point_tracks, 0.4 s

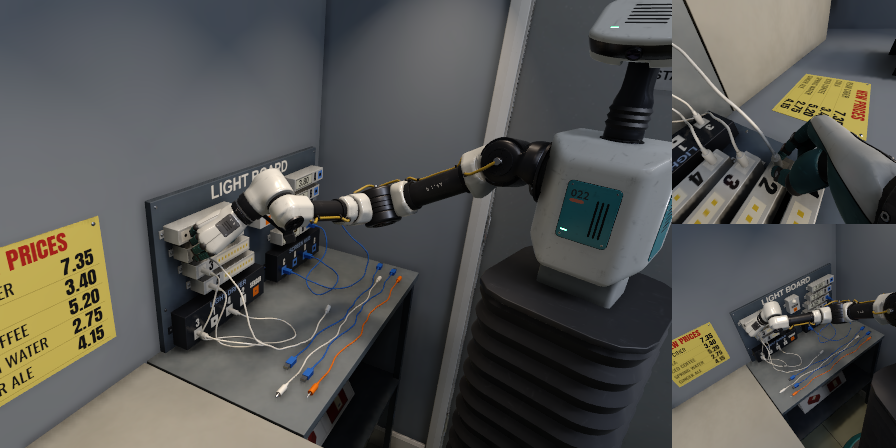R -301 64 974, -67 37 64, -44 50 -75, 2, tips 16 34 124, 17 59 127, 7 45 63, -10 43 55, -22 42 51. Base. Camera 701, 6 -92 -38
0: (226.7, 232.7, 0.897)
1: (202.6, 249.2, 0.982)
2: (195.8, 254.8, 0.966)
3: (0.016, 0.034, 0.124)
4: (0.017, 0.059, 0.127)
5: (0.007, 0.045, 0.063)
6: (-0.010, 0.043, 0.055)
7: (-0.022, 0.042, 0.051)
base: (0.000, 0.000, 0.000)

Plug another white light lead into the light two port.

0: (233.5, 235.1, 0.895)
1: (209.2, 251.4, 0.982)
2: (200.0, 258.6, 0.958)
3: (0.015, 0.030, 0.124)
4: (0.015, 0.064, 0.125)
5: (0.007, 0.043, 0.071)
6: (-0.010, 0.042, 0.060)
7: (-0.022, 0.041, 0.054)
